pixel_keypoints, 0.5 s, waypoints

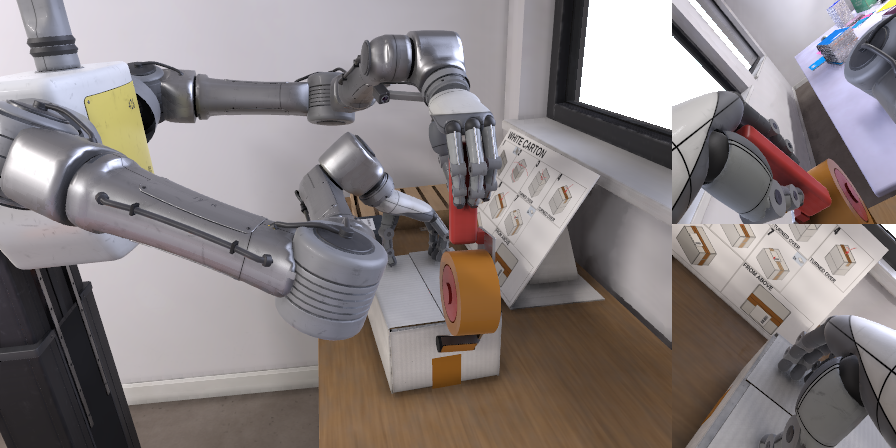R 143 58 938, 9 92 39, 97 -16 16, 67, tips 12 12 134, 25 95 135, 7 94 135, -11 97 131. L 162 -36 634, 13 99 5, -7 -4 100, 17, tips 15 -32 134, 25 -64 135, 7 -65 136, -11 -57 131. Base. Camera 1365, -9 -92 -38

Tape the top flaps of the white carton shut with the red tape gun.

R572461502551555501596542503t499495500m500501501r500500500 L609338517617476502622475528t501466487i497516493m499513494r500502499 B501500500
